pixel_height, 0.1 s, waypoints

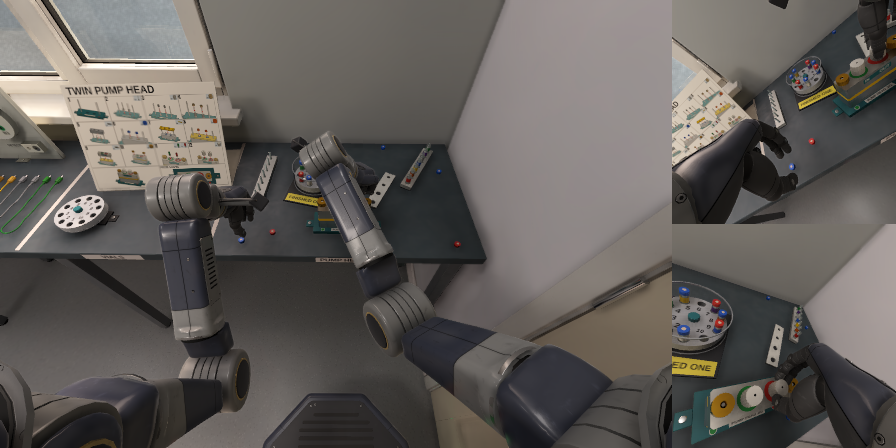R 44 522 493, 1 100 0, 66 -1 75, 18, tips 14 29 124, 24 62 126, 7 63 125, -10 43 56, -22 41 51. L -209 503 390, 0 100 -1, -1 -1 -100, 29, tips 15 -25 124, 24 -69 125, 6 -69 126, -10 -40 66, -22 -39 60. Base. Head 0 52. Camera 636, 0 79 61, 100 0 0

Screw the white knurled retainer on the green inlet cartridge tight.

R352198111500456500506t499496500i500504500m500503500r500499501l501499501 L243223133t500500500i500501500m500501500r500500500l500500500 B500500500 E503500
